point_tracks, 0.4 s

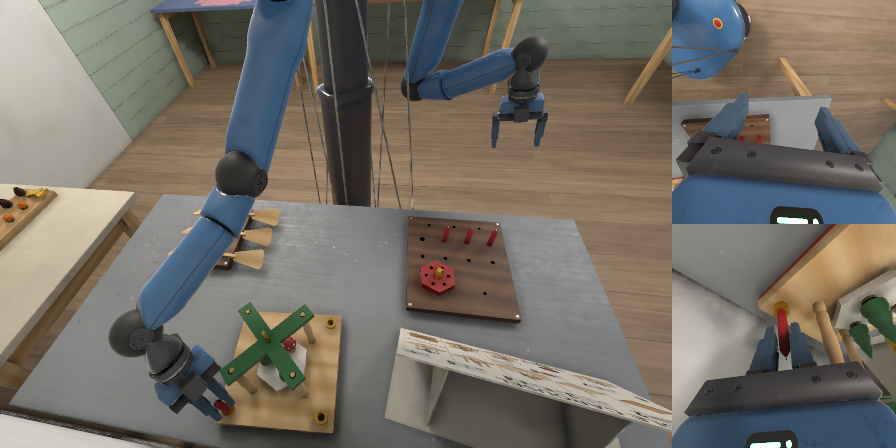R -222 351 602, 46 78 43, 63 -62 46, 21. L 501 -232 871, 22 73 65, 92 6 -38, 94. Base. Camera 721, -8 -65 -76
0: (178.4, 368.4, 0.551)
1: (211.4, 414.2, 0.593)
2: (228.4, 395.4, 0.612)
10: (521.1, 97.8, 0.794)
11: (538.0, 139.3, 0.849)
12: (491.4, 141.1, 0.893)
base: (0.000, 0.000, 0.000)

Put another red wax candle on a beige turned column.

0: (176.6, 367.1, 0.546)
1: (209.9, 413.5, 0.587)
2: (227.1, 394.5, 0.606)
10: (521.2, 97.7, 0.794)
11: (538.1, 139.2, 0.850)
12: (491.5, 141.0, 0.893)
